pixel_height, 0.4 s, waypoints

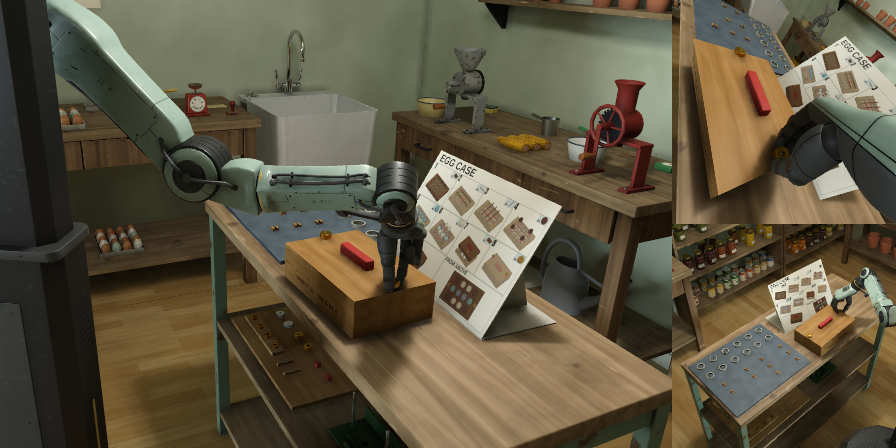R 132 568 1147, 0 100 0, 32 0 95, 17, tips 20 38 148, 31 74 150, 8 75 150, -13 49 70. Base. Camera 674, 1 37 93, 100 -4 0

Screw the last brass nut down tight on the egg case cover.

R391277107500564500485t504534486i497483494m500483492r500502498
